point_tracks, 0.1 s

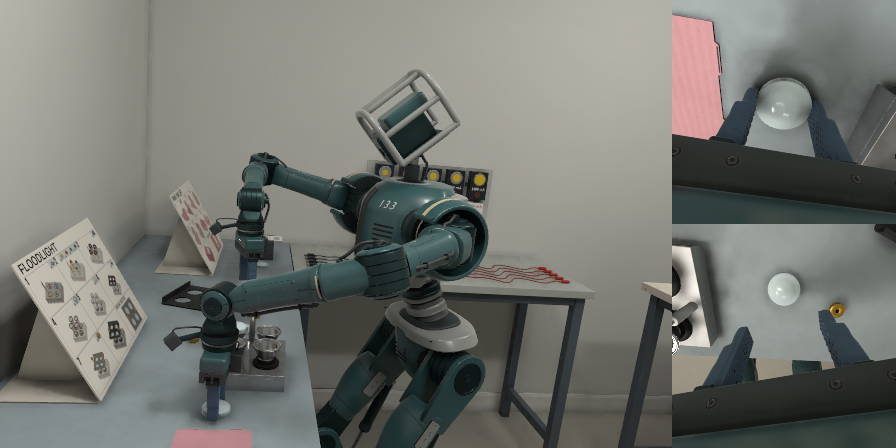R -227 144 1378, -9 98 20, -39 -21 89, 68. L -227 343 1021, -9 97 21, -1 -21 98, 51. Base. Camera 574, 9 -98 -20
0: (248.7, 233.5, 1.355)
1: (250.5, 284.6, 1.339)
2: (242.0, 274.1, 1.417)
10: (218.1, 345.2, 0.996)
11: (219.0, 394.1, 1.056)
12: (211.3, 414.3, 0.987)
base: (0.000, 0.000, 0.000)

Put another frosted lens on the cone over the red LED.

0: (247.9, 242.9, 1.358)
1: (249.7, 294.0, 1.342)
2: (241.3, 282.9, 1.421)
10: (218.7, 338.1, 0.980)
11: (219.0, 389.4, 1.035)
12: (212.3, 406.8, 0.975)
